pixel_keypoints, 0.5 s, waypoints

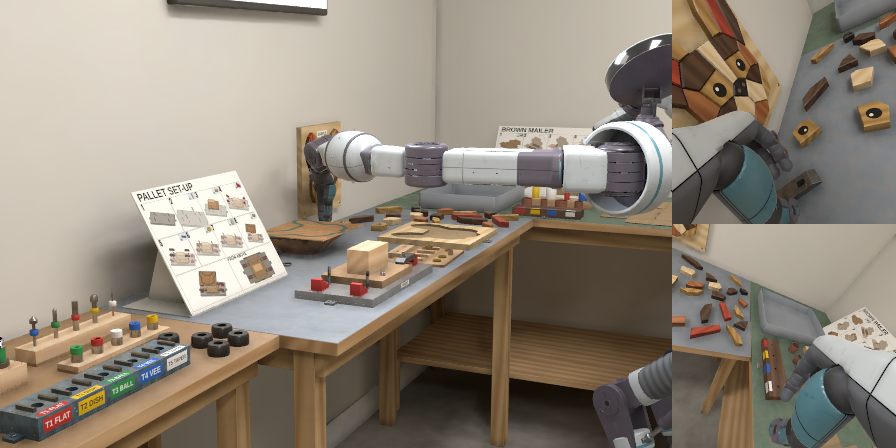R 876 -213 2946, 1 98 18, -57 -14 81, 14, tips 22 34 153, 23 82 155, 8 55 93. L -31 -20 2874, 1 98 18, 10 18 -98, 36, tips 22 -30 153, 33 -87 154, 9 -87 154. Base. Camera 555, -1 -98 -18

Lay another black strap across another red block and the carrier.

R769345500773401498763400501t500500500i500500500m500500499 L489437501490495499488490502t500502500i500499500m500499500 B500500500
